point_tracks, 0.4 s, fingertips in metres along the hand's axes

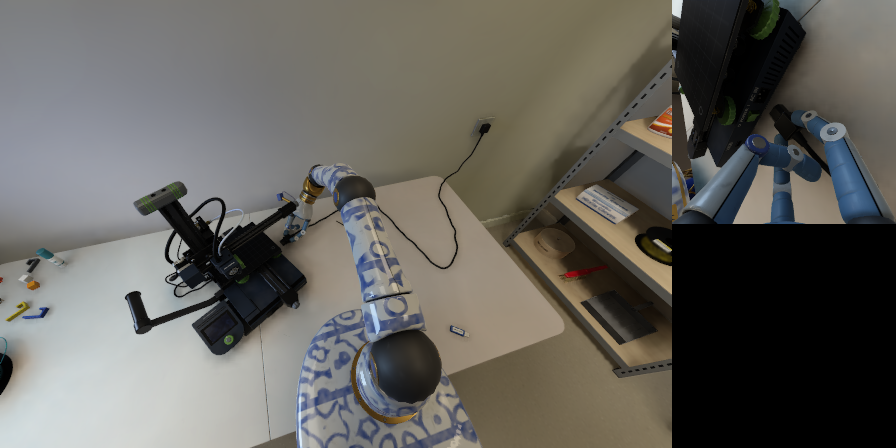R -178 41 926, -48 84 27, 51 2 86, 30, tips 0 28 102, 18 8 151, -19 7 151. Base. Camera 1530, 0 -63 -78
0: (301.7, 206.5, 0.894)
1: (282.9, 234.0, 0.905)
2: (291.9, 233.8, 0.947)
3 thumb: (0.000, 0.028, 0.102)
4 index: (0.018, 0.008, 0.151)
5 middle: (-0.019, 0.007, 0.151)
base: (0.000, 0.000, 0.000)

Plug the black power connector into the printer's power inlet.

0: (297.0, 209.1, 0.887)
1: (279.8, 237.0, 0.903)
2: (286.0, 236.5, 0.933)
3 thumb: (0.000, 0.029, 0.102)
4 index: (0.006, 0.006, 0.147)
5 middle: (-0.006, 0.006, 0.147)
